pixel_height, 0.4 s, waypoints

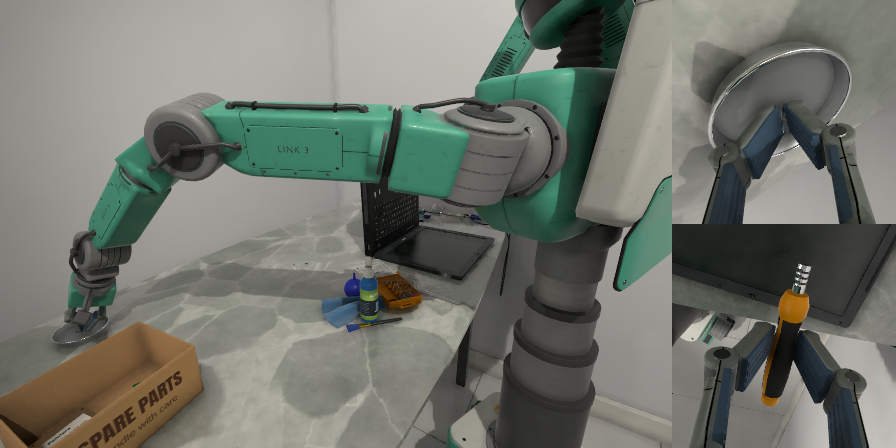R 393 212 932, 0 100 0, 54 0 84, 16. L -561 394 586, -52 85 13, -71 -34 -61, 4. Base. Camera 416, -1 31 95, 100 5 0

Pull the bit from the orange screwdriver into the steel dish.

R471187204500500500484 L083324021500500500511 B500500500
